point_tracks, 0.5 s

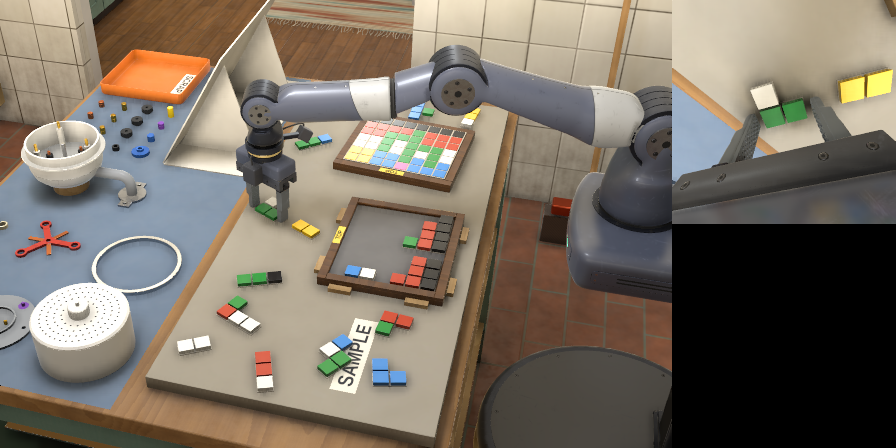R -128 -32 1683, 0 79 61, 76 39 -52, 64. Base. Camera 1035, 0 -80 -61
0: (264.2, 153.1, 1.610)
1: (251.7, 198.0, 1.704)
2: (283.5, 215.0, 1.661)
base: (0.000, 0.000, 0.000)

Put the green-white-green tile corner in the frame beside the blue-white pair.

0: (263.8, 148.7, 1.603)
1: (254.3, 195.6, 1.694)
2: (280.2, 209.2, 1.659)
